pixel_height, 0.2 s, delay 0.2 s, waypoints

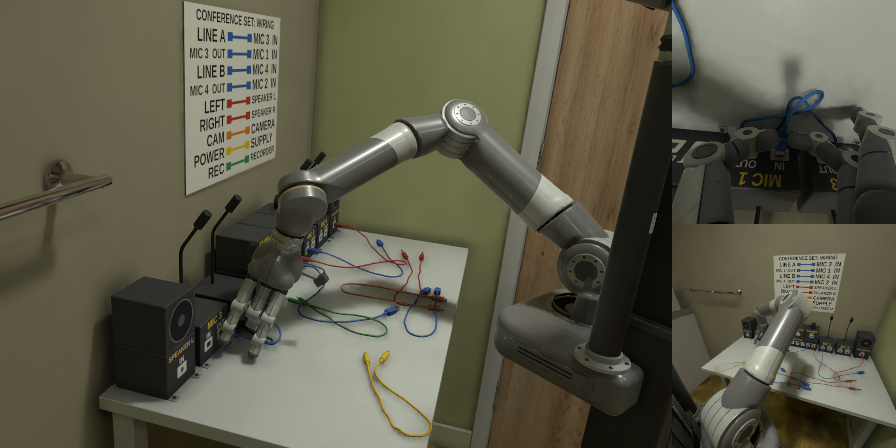R -121 537 1016, -28 96 5, -21 -1 -98, 10, tips 0 -18 158, 30 94 177, 0 15 160, -30 94 177. Camera 574, 2 30 95, 100 -7 0

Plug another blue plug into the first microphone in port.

R255318037500500502490t500505497i500501499m500490495r500499499
